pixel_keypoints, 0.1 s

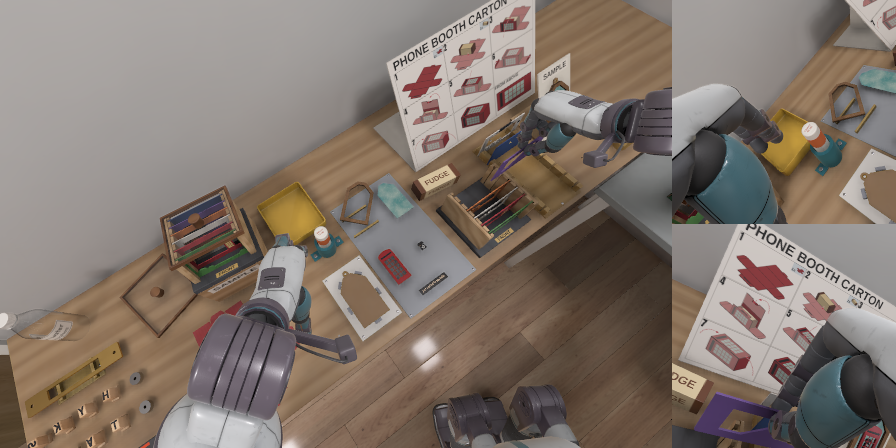R 407 -169 666, 3 29 96, -37 -89 28, 0, tips 21 47 153, 26 65 155, 9 55 82. L -62 115 558, 10 38 92, 13 91 -40, 119, tips 21 14 152, 30 -130 154, 6 -130 154. Base. Camera 790, -10 -38 -92

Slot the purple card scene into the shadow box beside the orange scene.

R707345488675403490670391490t501510497i502490496m500500498 L448570499468656499461540499 B500500500
